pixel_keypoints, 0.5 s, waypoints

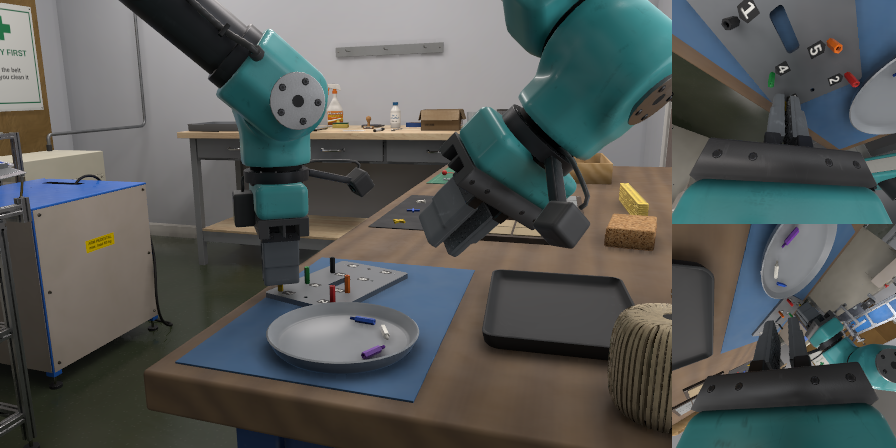R 97 4 519, -60 65 47, -79 -38 -48, 14. L -62 54 655, 2 98 22, 22 21 -95, 5. Camera 224, -2 -98 -22

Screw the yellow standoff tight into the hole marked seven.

R711359501 L439412499442574503446567497
